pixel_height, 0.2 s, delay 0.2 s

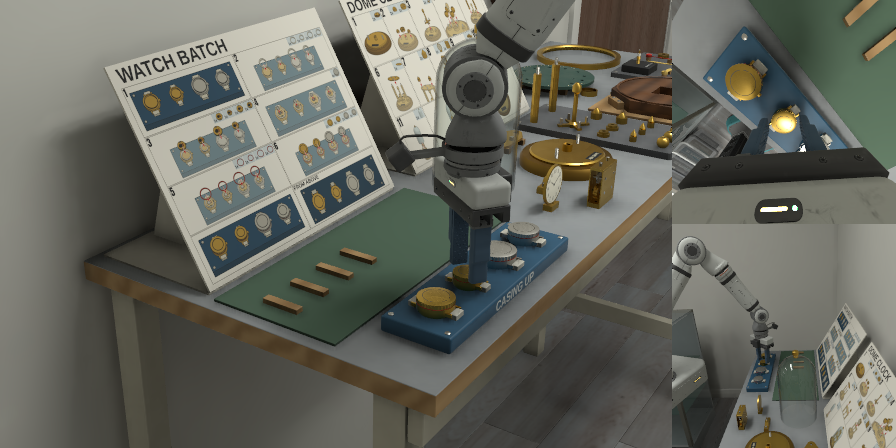R 154 515 1019, 1 100 -1, -30 1 95, 44. Camera 565, 0 41 91, 100 1 0

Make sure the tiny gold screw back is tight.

R480207122500500500536
